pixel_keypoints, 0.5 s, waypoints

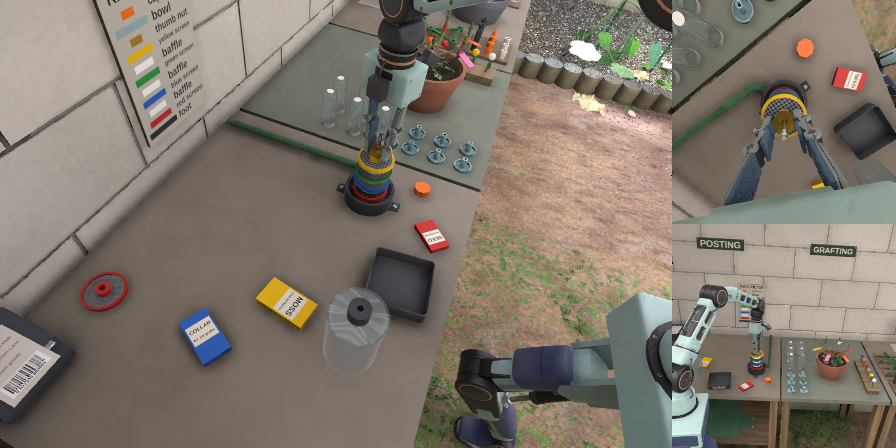R 86 -158 789, -7 62 78, 73 56 -38, 31. Base. Camera 666, 8 -62 -78

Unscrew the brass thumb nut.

R552302499533384479550378518 B500500500
